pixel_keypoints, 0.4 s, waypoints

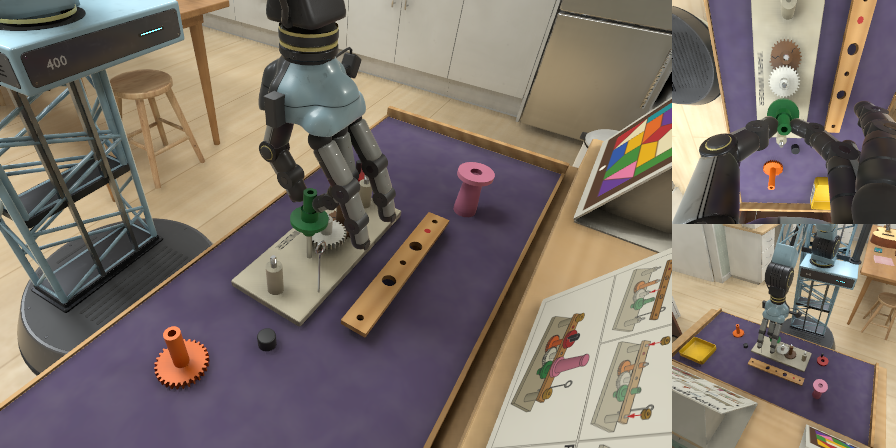R -34 -41 558, -3 76 65, 83 39 -41, 12, tips 0 -19 175, 30 97 175, 0 17 177, -30 95 176. Camera 1277, 4 -76 -65

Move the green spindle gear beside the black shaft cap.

R473263343467418363482426370t500510496i500498501m500483493r500500500
